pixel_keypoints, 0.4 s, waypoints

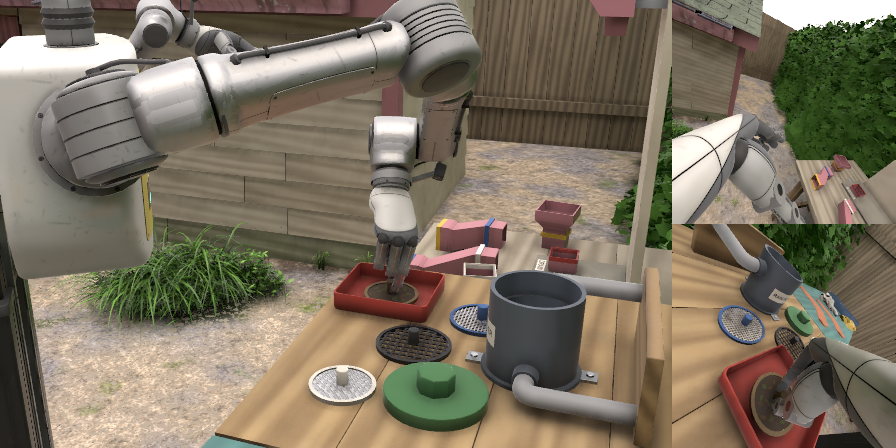R 93 93 1204, -11 94 34, 7 34 -94, 4, tips 16 35 134, 17 62 135, 7 49 68, -11 46 60. L -167 -331 1611, 76 64 -11, -34 25 -91, 104, tips 9 10 133, 25 -112 135, 7 -113 135, -11 -113 131. Base. Camera 535, -1 -94 -35

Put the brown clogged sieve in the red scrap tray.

R567481500556581502558592498t500498500i500502500m500500501r500500500 L380216500 B500500500
